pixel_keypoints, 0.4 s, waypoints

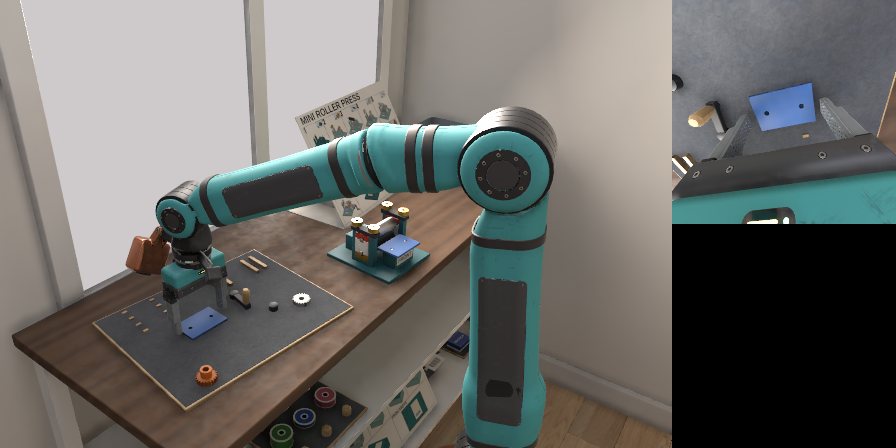R -260 172 1167, -1 88 47, -65 35 -67, 96. Camera 740, 2 -88 -47

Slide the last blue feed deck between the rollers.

R358560503387619503340660503
